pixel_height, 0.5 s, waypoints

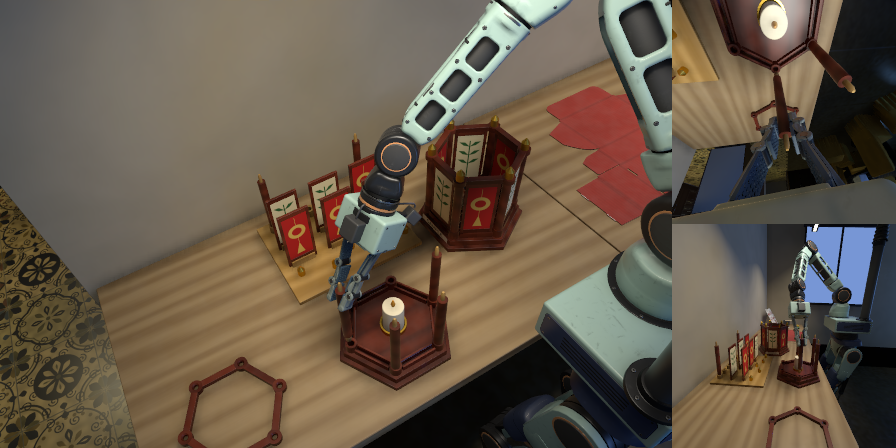R -63 757 502, -38 86 -33, 65 0 -76, 18. Base. Camera 984, -7 75 66, 100 10 0

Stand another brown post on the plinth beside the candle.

R341295224500499500491
